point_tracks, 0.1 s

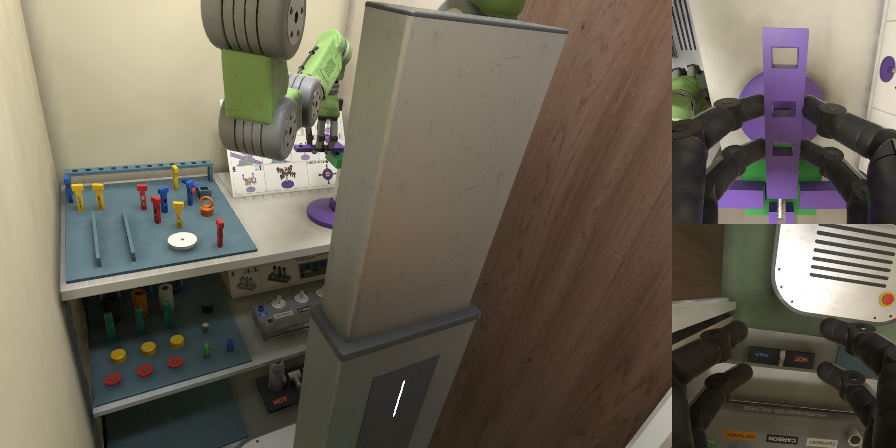R 71 247 1221, -3 94 33, -79 18 -59, 50, tips 18 -33 147, 18 33 147, -18 33 147, -18 -33 147. L -48 -212 1184, -16 86 48, -40 -50 76, 19, tips 18 17 145, 18 -18 146, -18 -18 146, -18 17 146. Base. Camera 1469, 13 -86 -49
0: (362.2, 271.8, 1.182)
1: (369.1, 306.6, 1.242)
2: (350.6, 314.0, 1.200)
3: (0.018, -0.033, 0.147)
4: (0.018, 0.033, 0.147)
5: (-0.018, 0.033, 0.147)
6: (-0.018, -0.033, 0.147)
10: (324.1, 102.4, 1.126)
11: (314.9, 143.2, 1.199)
12: (320.2, 148.5, 1.169)
13: (0.018, 0.017, 0.145)
14: (0.018, -0.018, 0.146)
15: (-0.018, -0.018, 0.146)
16: (-0.018, 0.017, 0.146)
base: (0.000, 0.000, 0.000)

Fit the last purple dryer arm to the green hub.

0: (362.1, 271.9, 1.181)
1: (369.1, 306.6, 1.241)
2: (350.5, 314.0, 1.200)
6: (-0.018, -0.034, 0.147)
10: (323.6, 106.2, 1.130)
11: (315.4, 147.6, 1.197)
12: (318.7, 150.9, 1.179)
13: (0.018, -0.005, 0.135)
14: (0.018, 0.016, 0.128)
15: (-0.018, 0.015, 0.129)
16: (-0.018, -0.016, 0.128)
